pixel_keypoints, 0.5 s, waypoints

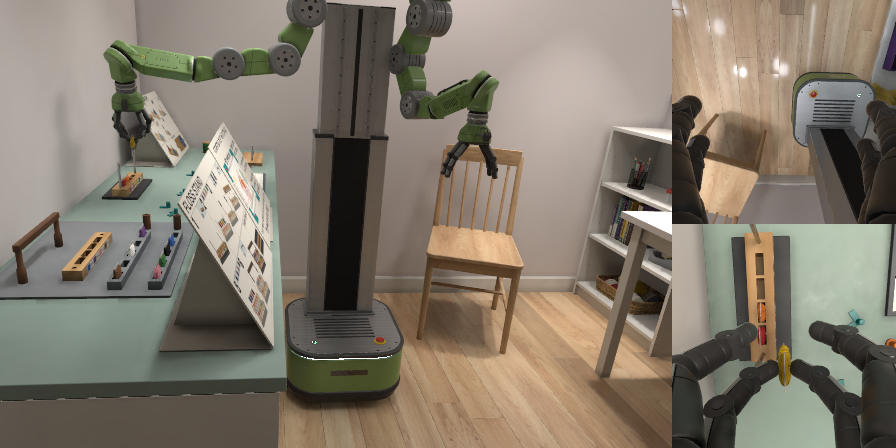R -654 -288 1616, -10 80 59, 99 1 15, 40, tips 18 -28 146, 18 28 146, -18 12 148, -18 -12 148. L 405 -156 1521, -6 94 33, -99 -1 -14, 126, tips 18 74 147, 18 -74 147, -18 -74 147, -18 74 147. Base. Camera 502, 6 -94 -33

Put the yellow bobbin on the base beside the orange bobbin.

R286306547281355546303357547t500499500i500500500m500487495r500513495 L637363500 B500500500
